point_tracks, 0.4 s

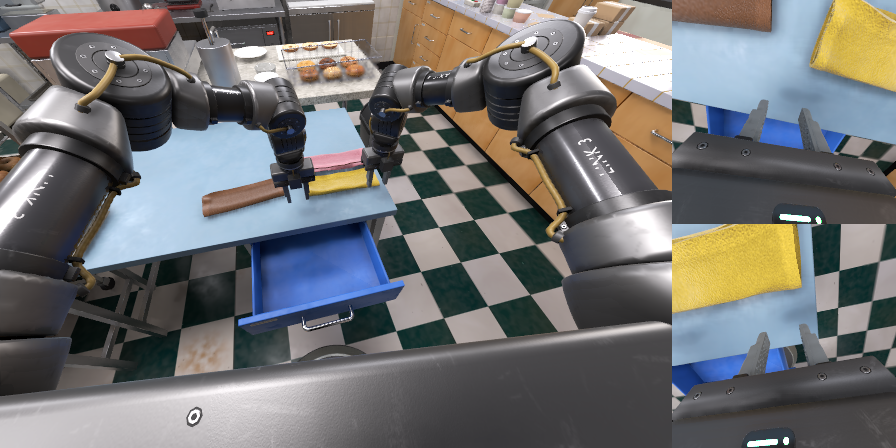R 132 -137 720, 0 58 81, 97 -21 15, 43. L -116 -83 682, 0 58 82, 97 -21 15, 44. Base. Head -6 54. Camera 1423, 0 -59 -81
0: (382.5, 148.6, 0.623)
1: (366.9, 182.2, 0.715)
2: (385.3, 178.6, 0.725)
10: (290.6, 164.6, 0.584)
11: (307.3, 193.7, 0.687)
12: (286.5, 197.7, 0.677)
base: (0.000, 0.000, 0.000)
head: (-0.099, 0.948)

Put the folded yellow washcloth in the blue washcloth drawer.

0: (382.2, 148.5, 0.626)
1: (366.7, 182.1, 0.718)
2: (385.0, 178.6, 0.728)
10: (290.7, 164.3, 0.587)
11: (307.3, 193.5, 0.689)
12: (286.6, 197.4, 0.680)
base: (0.085, -0.001, -0.026)
